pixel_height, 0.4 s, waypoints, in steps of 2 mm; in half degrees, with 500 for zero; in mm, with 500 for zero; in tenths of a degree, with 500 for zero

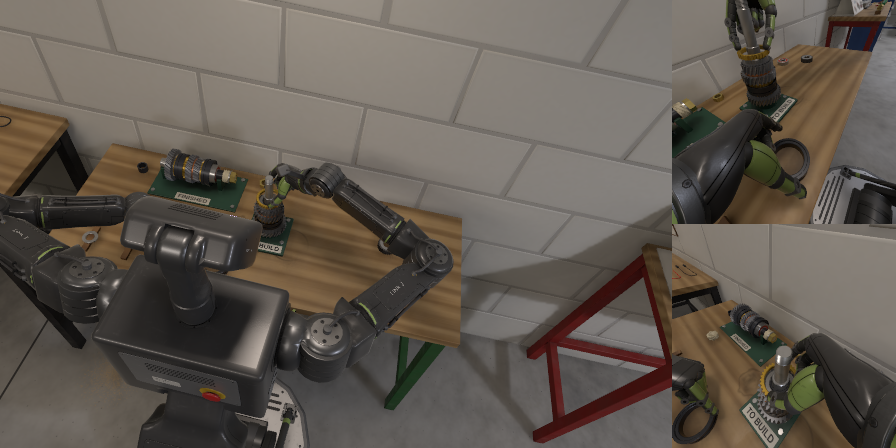R -64 945 785, -50 86 -11, -24 -2 97, 32, tips 16 15 125, 15 78 126, 6 45 63, -10 42 56, -22 42 51. L -206 1059 657, 35 86 -38, -75 1 -66, 65, tips 15 8 124, 15 -100 126, 6 -44 74, -10 -40 66, -22 -39 60. Base. Camera 1895, 9 80 59, 99 -12 0

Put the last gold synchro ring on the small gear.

R269196470500500500485t502529494i503471493m500500500r500500500l501499501 L211254418500500500499t500500500i500498500m500500500r500500500l500500500
